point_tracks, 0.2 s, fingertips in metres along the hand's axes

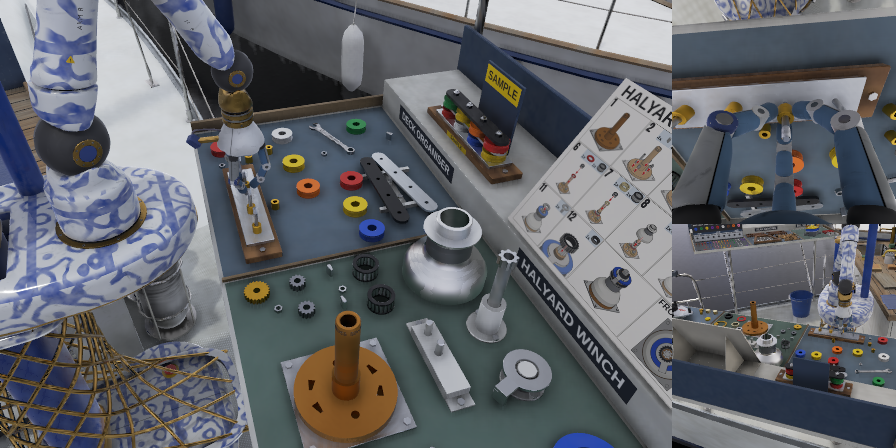R -190 -87 1099, -2 74 67, 29 -64 72, 17, tips 0 -16 147, 16 9 146, -12 8 147. Base. Camera 1577, 1 -75 -66
0: (239.0, 132.8, 1.019)
1: (241.4, 186.8, 1.086)
2: (248.6, 176.7, 1.112)
3 thumb: (0.000, -0.016, 0.147)
4 index: (0.016, 0.009, 0.146)
5 middle: (-0.012, 0.008, 0.147)
base: (0.000, 0.000, 0.000)

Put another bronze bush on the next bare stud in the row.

0: (236.2, 112.7, 0.993)
1: (237.4, 171.0, 1.056)
2: (247.6, 157.8, 1.091)
3 thumb: (0.000, -0.024, 0.147)
4 index: (0.023, 0.014, 0.146)
5 middle: (-0.021, 0.012, 0.147)
